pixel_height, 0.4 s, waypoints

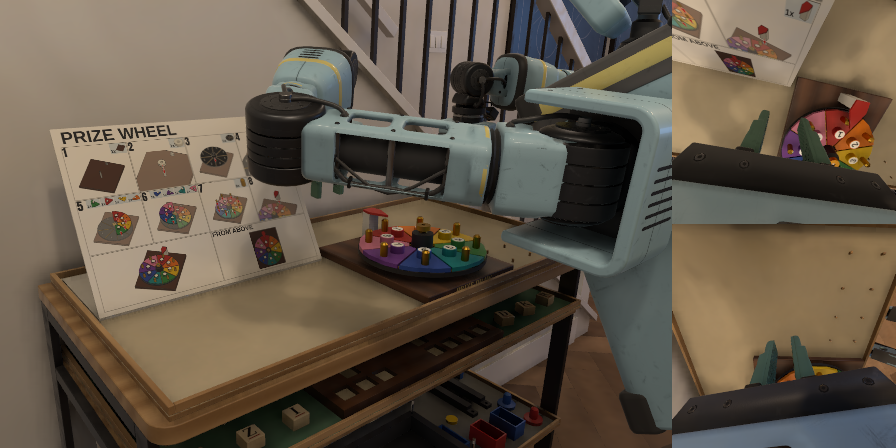R 283 268 1213, 0 100 0, 82 0 -58, 21. L -9 249 998, -3 100 5, 77 -1 64, 41. Base. Camera 408, 1 30 95, 100 -2 0

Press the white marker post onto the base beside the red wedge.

R461176140500500500500 L300205143495500497500 B500500500
